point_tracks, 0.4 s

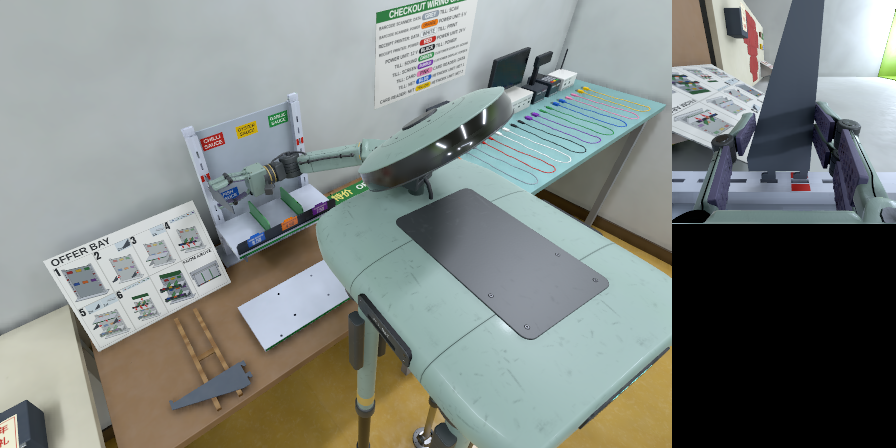R -342 -86 1119, -81 42 -41, -5 -75 -66, 61. Base. Camera 983, -5 -75 -66
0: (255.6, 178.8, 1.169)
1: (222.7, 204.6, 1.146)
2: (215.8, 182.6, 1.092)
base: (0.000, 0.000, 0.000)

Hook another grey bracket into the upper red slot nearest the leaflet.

0: (254.5, 177.5, 1.174)
1: (221.2, 201.7, 1.148)
2: (215.2, 182.4, 1.101)
